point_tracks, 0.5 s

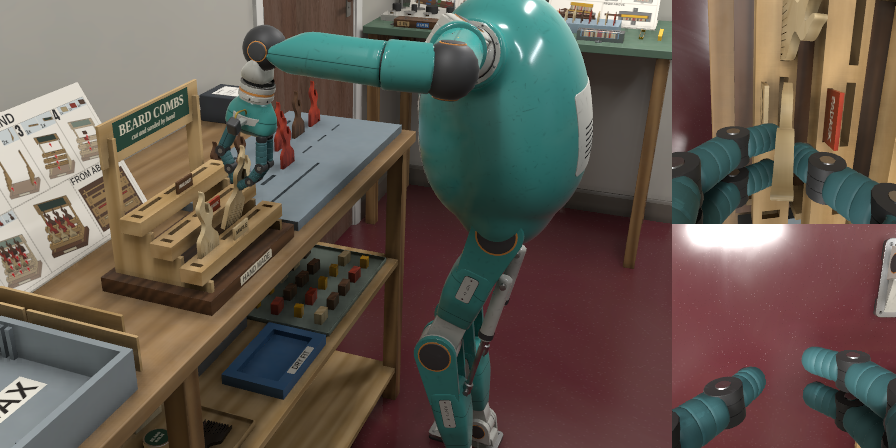R 475 58 2422, -1 89 45, -38 41 -83, 21, tips 0 -20 146, 12 18 146, -12 18 146. L -167 -81 1443, -22 87 44, -90 -35 25, 2, tips 0 10 145, 12 -9 147, -12 -9 146. Base. Camera 1586, -1 -90 -43
0: (501.6, 205.7, 2.369)
1: (499.1, 239.8, 2.439)
2: (496.0, 245.8, 2.405)
3: (0.000, -0.020, 0.146)
4: (0.012, 0.018, 0.146)
5: (-0.012, 0.018, 0.146)
10: (251.5, 112.4, 1.390)
11: (233.9, 174.4, 1.446)
12: (244.9, 178.7, 1.440)
13: (0.000, 0.010, 0.145)
14: (0.012, -0.009, 0.147)
15: (-0.012, -0.009, 0.146)
base: (0.000, 0.000, 0.000)

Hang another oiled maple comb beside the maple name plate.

0: (501.5, 205.7, 2.369)
1: (499.0, 239.7, 2.440)
2: (495.9, 245.8, 2.406)
10: (251.2, 118.4, 1.394)
11: (233.5, 180.1, 1.449)
12: (243.4, 184.1, 1.444)
13: (0.000, -0.012, 0.132)
14: (0.012, 0.009, 0.138)
15: (-0.012, 0.006, 0.138)
